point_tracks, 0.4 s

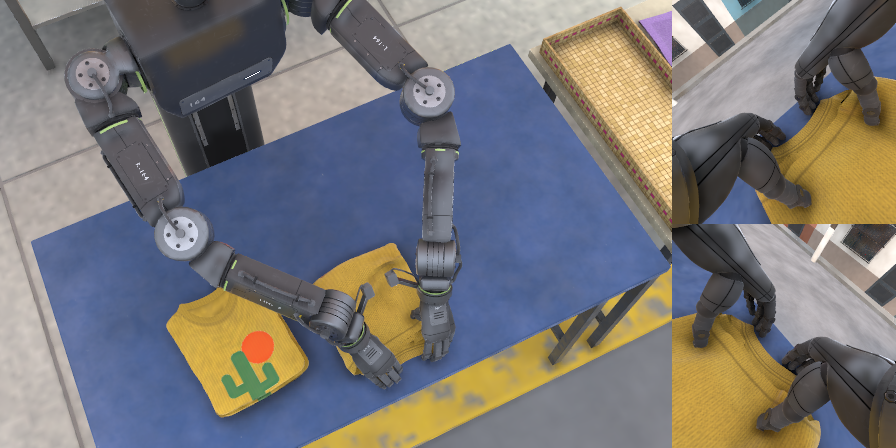R 87 258 1507, 8 25 96, 71 66 -24, 70, tips 13 -2 105, 18 80 105, 3 80 105, -10 81 102, -24 81 89. L 165 218 1524, -16 39 91, -26 -90 34, 71, tips 12 3 104, 17 -81 105, 4 -81 105, -10 -81 102, -23 -80 90. Base. Camera 2268, -4 -44 -90
0: (378.1, 350.6, 1.392)
1: (363.3, 340.2, 1.518)
2: (396.9, 372.9, 1.497)
3: (0.013, -0.002, 0.105)
4: (0.018, 0.080, 0.105)
5: (0.003, 0.080, 0.105)
6: (-0.010, 0.081, 0.102)
7: (-0.024, 0.081, 0.089)
10: (436.4, 317.7, 1.415)
11: (412.5, 312.8, 1.539)
12: (426.6, 357.2, 1.508)
13: (0.012, 0.003, 0.104)
14: (0.017, -0.081, 0.105)
15: (0.004, -0.081, 0.105)
16: (-0.010, -0.081, 0.102)
17: (-0.023, -0.080, 0.090)
base: (0.000, 0.000, 0.000)

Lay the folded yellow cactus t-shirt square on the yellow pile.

0: (376.8, 349.6, 1.395)
1: (363.4, 340.6, 1.520)
2: (393.4, 369.9, 1.502)
3: (0.013, 0.002, 0.105)
4: (0.018, 0.075, 0.105)
5: (0.003, 0.075, 0.105)
6: (-0.010, 0.076, 0.102)
7: (-0.023, 0.077, 0.091)
10: (435.7, 316.3, 1.418)
11: (412.6, 313.8, 1.541)
12: (425.0, 353.0, 1.514)
13: (0.012, -0.002, 0.104)
14: (0.017, -0.076, 0.105)
15: (0.003, -0.075, 0.105)
16: (-0.010, -0.077, 0.102)
17: (-0.023, -0.073, 0.091)
